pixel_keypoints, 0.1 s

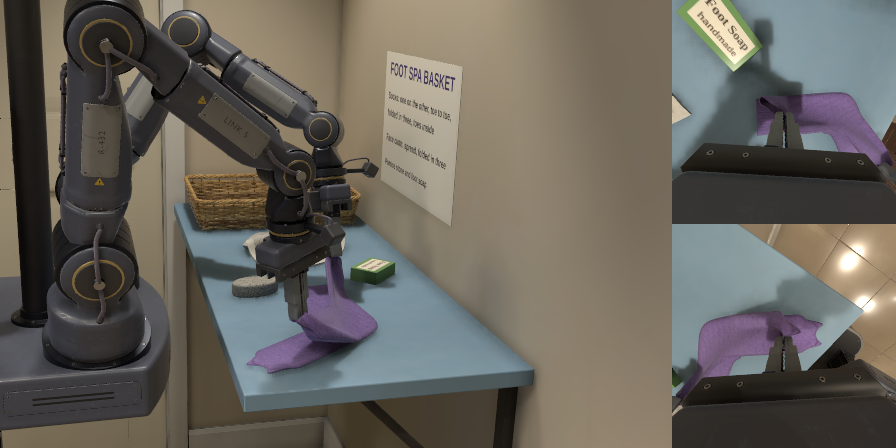R -57 129 1261, 6 93 37, -63 32 -71, 2. L -2 49 1566, 9 100 4, 30 1 -95, 3. Base. Camera 538, 4 -97 -26

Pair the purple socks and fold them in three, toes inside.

R436538500447642500439650502 L478458506484554501479553504 B500500500
